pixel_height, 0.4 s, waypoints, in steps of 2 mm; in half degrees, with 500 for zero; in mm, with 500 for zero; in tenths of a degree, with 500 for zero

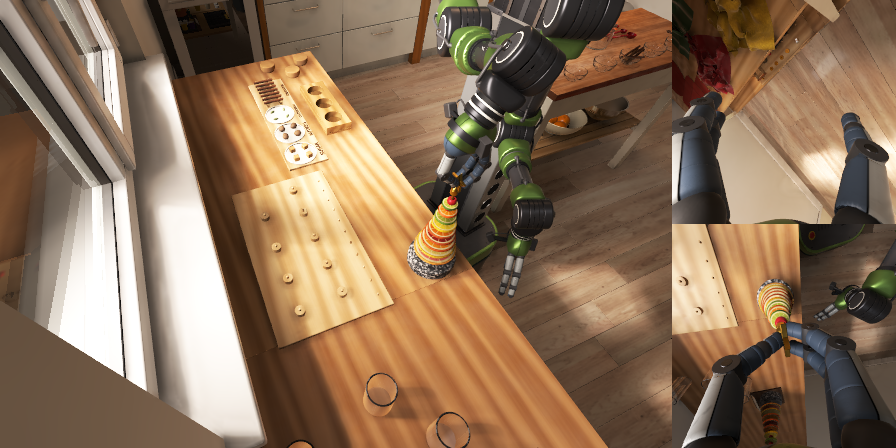R 235 514 505, 9 99 5, 92 -10 37, 0, tips 0 -7 144, 12 9 146, -12 10 146. L 482 923 521, -8 89 -45, 40 45 80, 126, tips 0 75 145, 12 -74 147, -12 -74 147. Base. Camera 1640, 0 79 61, 100 0 0

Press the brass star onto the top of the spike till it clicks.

R457181560500500500501t500529480i500474485m500476487 L506277359500500499500 B500501500
